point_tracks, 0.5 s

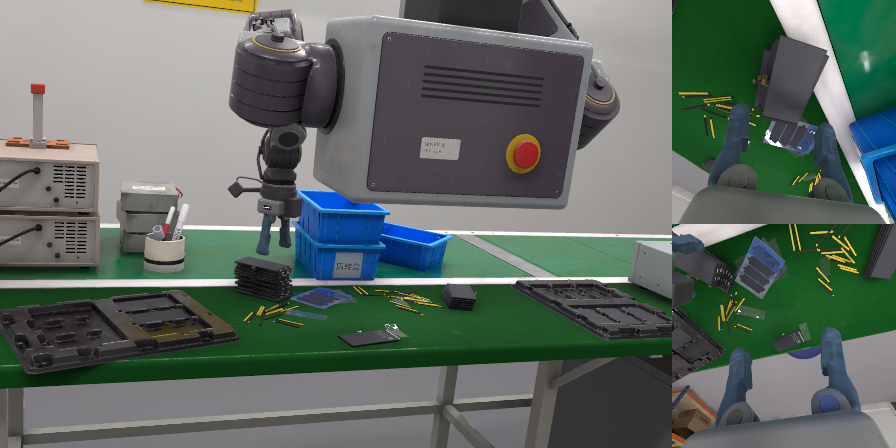R 58 -71 1301, -10 97 21, 94 2 34, 72. L -118 39 1377, -10 97 21, 44 -14 89, 67. Base. Camera 439, 10 -97 -21
0: (374.3, 116.5, 1.275)
1: (343.1, 182.3, 1.285)
2: (390.4, 184.3, 1.316)
10: (278.4, 181.6, 1.352)
11: (284.9, 239.9, 1.416)
12: (261.1, 247.6, 1.338)
base: (0.000, 0.000, 0.000)

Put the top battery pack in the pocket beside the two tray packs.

0: (374.4, 116.5, 1.275)
1: (343.1, 182.3, 1.285)
2: (390.4, 184.4, 1.316)
10: (276.4, 200.6, 1.359)
11: (282.4, 257.9, 1.420)
12: (259.8, 266.1, 1.348)
